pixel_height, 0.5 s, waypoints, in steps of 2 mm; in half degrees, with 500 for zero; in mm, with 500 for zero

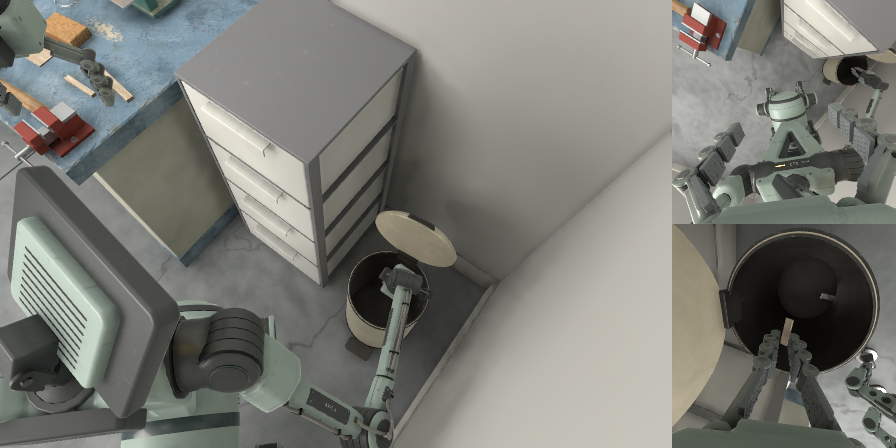R 147 1225 370, -4 96 27, -56 20 -80, 14. L -381 484 404, 0 100 0, 99 0 12, 116. Camera 1624, -1 91 42, 100 1 0

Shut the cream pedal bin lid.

R389282200500500500530 L064104570
